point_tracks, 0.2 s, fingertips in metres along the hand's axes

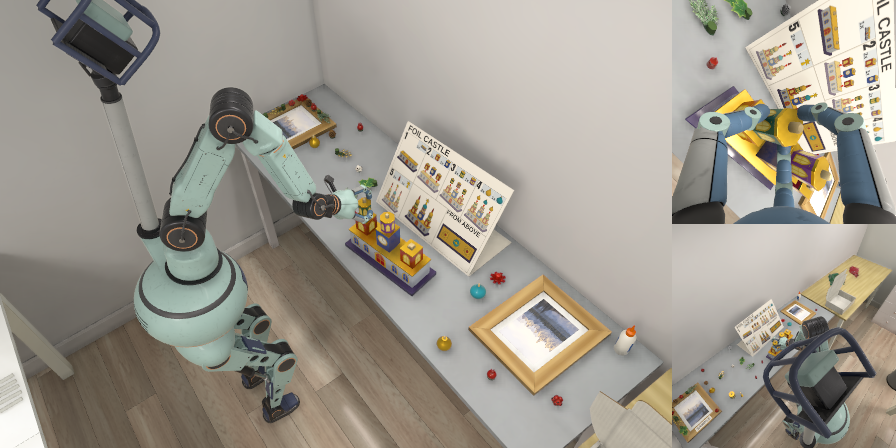R 89 -60 1738, 63 -3 77, 77 -2 -63, 38, tips 0 -27 146, 22 13 145, -25 14 146. Base. Camera 1474, -10 -65 -75
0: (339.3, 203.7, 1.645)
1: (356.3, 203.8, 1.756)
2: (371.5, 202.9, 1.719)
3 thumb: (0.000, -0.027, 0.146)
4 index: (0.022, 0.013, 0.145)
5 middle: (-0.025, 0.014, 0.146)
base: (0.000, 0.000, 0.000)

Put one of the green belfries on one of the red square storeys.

0: (339.4, 204.9, 1.650)
1: (358.2, 204.9, 1.756)
2: (369.6, 204.3, 1.729)
3 thumb: (0.000, -0.010, 0.140)
4 index: (0.003, 0.003, 0.136)
5 middle: (-0.004, -0.001, 0.135)
